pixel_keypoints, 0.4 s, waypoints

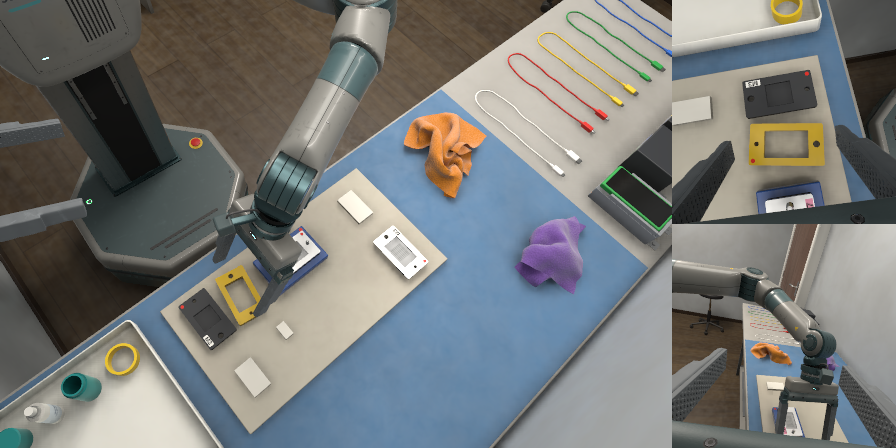R -336 -70 577, 87 -27 42, 46 76 -46, 128. L -171 104 841, -40 62 68, -64 -72 29, 115. Camera 894, 7 -42 -90

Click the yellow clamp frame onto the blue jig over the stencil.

R124449500216354500239481500 L421537502384546508418638502
